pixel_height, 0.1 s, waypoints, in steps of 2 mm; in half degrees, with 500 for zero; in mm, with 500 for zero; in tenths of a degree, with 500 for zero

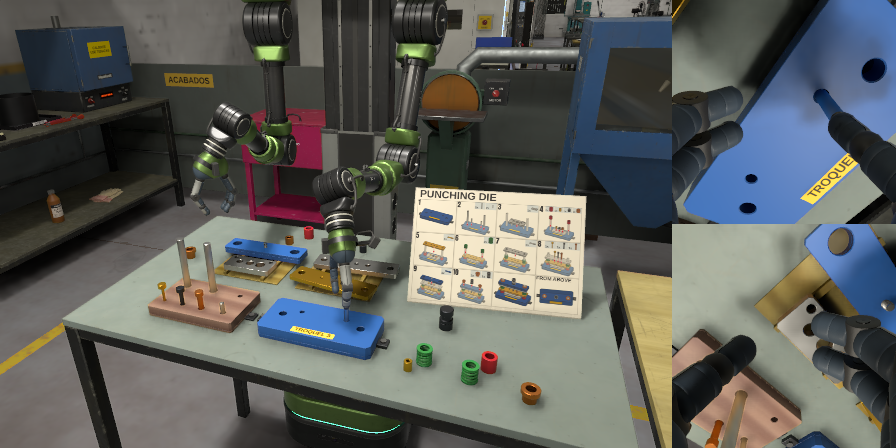R -332 487 1239, 0 100 0, 85 0 53, 33, tips 0 -26 146, 12 24 146, -12 24 146. L 2 580 946, 1 100 -5, 16 -5 -98, 51, tips 0 36 146, 12 -32 147, -12 -32 146. Base. Camera 1540, -1 40 92, 100 2 0

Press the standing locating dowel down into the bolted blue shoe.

R215207527499500501501t500500500i500500500m500500500 L343295475507500501485t500491501i500499500m500501500 B500500500
